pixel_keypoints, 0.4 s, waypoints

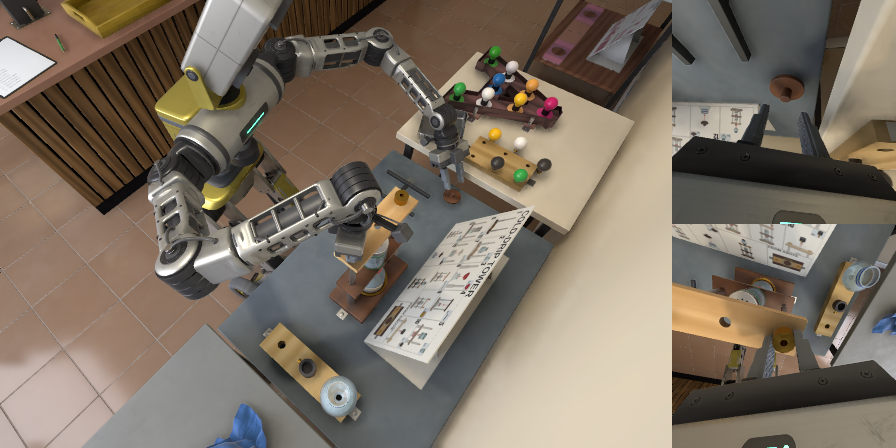R 34 49 719, 2 49 87, -21 85 -48, 28. L 368 -131 1140, 30 83 46, 87 -44 23, 41. Base. Camera 1729, -2 -49 -87

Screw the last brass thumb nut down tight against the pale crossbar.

R518490502526530491507542512 L610383501 B500500500
